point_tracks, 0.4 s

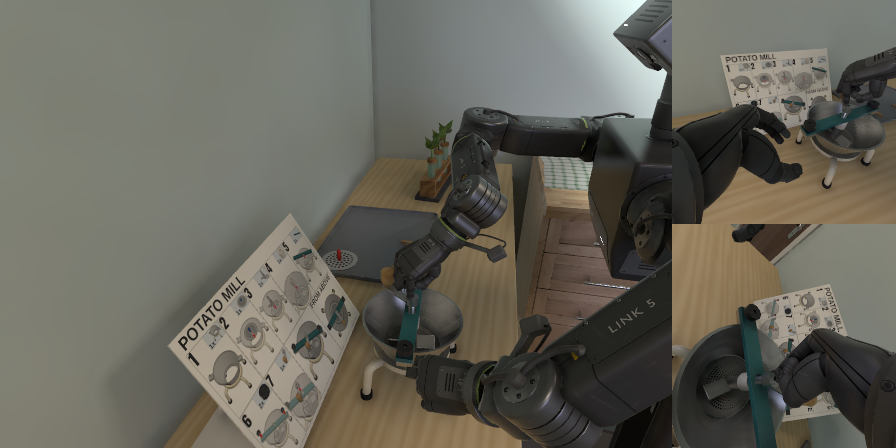R 138 125 757, -7 74 66, -90 24 -36, 0, tips 19 39 69, 14 44 106, 5 36 65, -8 34 57, -20 32 52. L 151 207 574, 27 37 89, 94 10 -33, 37, tips 12 -15 104, 20 -64 105, 5 -64 106, -8 -34 56, -18 -32 50. Base. Camera 1498, -7 -88 -47
0: (425.3, 245.2, 0.677)
1: (415.7, 290.7, 0.761)
2: (406.5, 293.9, 0.753)
3: (0.019, 0.039, 0.069)
4: (0.014, 0.044, 0.106)
5: (0.005, 0.036, 0.065)
6: (-0.008, 0.034, 0.057)
7: (-0.020, 0.032, 0.052)
10: (441.2, 368.5, 0.467)
11: (466.5, 378.9, 0.564)
12: (424.0, 369.7, 0.583)
13: (0.012, -0.015, 0.104)
14: (0.020, -0.064, 0.105)
15: (0.005, -0.064, 0.106)
16: (-0.008, -0.034, 0.056)
17: (-0.018, -0.032, 0.050)
base: (0.000, 0.000, 0.000)

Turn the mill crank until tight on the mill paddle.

0: (411.6, 216.8, 0.686)
1: (410.8, 272.4, 0.754)
2: (401.3, 275.4, 0.747)
3: (0.019, 0.038, 0.068)
4: (0.015, 0.037, 0.103)
5: (0.005, 0.036, 0.063)
6: (-0.009, 0.034, 0.055)
7: (-0.018, 0.032, 0.051)
10: (441.2, 368.4, 0.467)
11: (466.6, 378.9, 0.564)
12: (423.9, 369.6, 0.583)
14: (0.020, -0.063, 0.106)
17: (-0.018, -0.032, 0.049)
